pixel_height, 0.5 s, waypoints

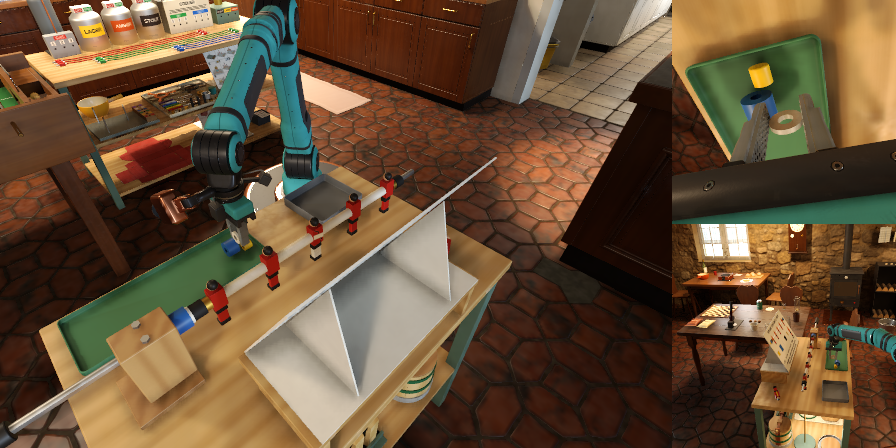R -228 596 629, 1 100 0, 69 0 -72, 31. Base. Camera 672, 0 66 75, 100 0 0

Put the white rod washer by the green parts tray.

R181266054500500501487 B500500500
